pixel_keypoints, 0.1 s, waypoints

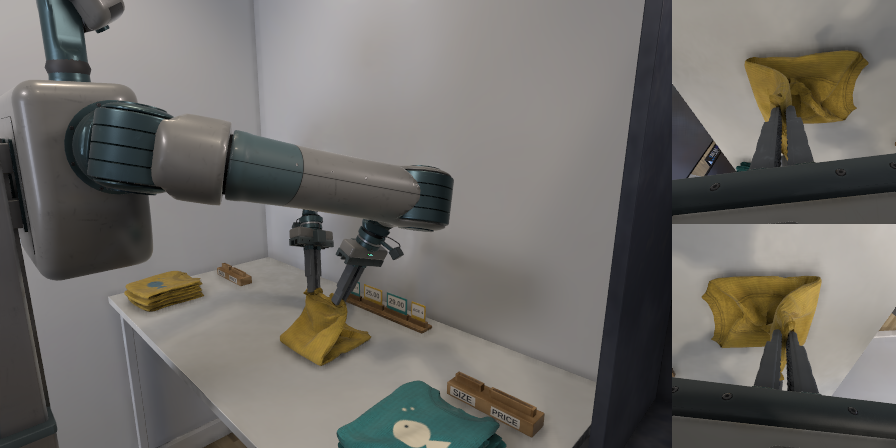R 9 195 1122, -41 86 29, -72 -12 -68, 8. L -62 179 1206, 5 97 -24, 73 12 68, 8. Base. Camera 582, -2 -97 -22

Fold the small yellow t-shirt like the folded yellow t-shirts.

R528558516510615512505615517 L480537512485599511480599516 B500500500
